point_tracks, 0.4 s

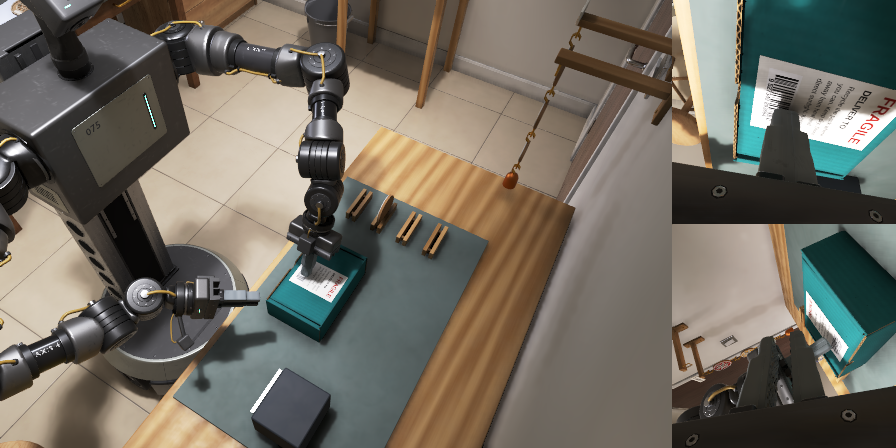R -171 153 1045, 94 4 34, -32 48 82, 12. L -67 105 1167, -21 80 56, 86 42 -28, 0. Base. Camera 1090, 3 -60 -80
0: (191.5, 298.1, 1.005)
1: (253.4, 294.8, 1.032)
2: (250.5, 300.5, 1.059)
10: (315.5, 227.4, 1.099)
11: (309.4, 271.0, 1.164)
12: (302.1, 267.0, 1.169)
base: (0.000, 0.000, 0.000)

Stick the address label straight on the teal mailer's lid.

0: (191.7, 298.2, 1.005)
1: (253.7, 295.0, 1.032)
2: (250.8, 300.7, 1.059)
10: (312.0, 228.8, 1.109)
11: (306.1, 271.9, 1.174)
12: (298.8, 267.9, 1.180)
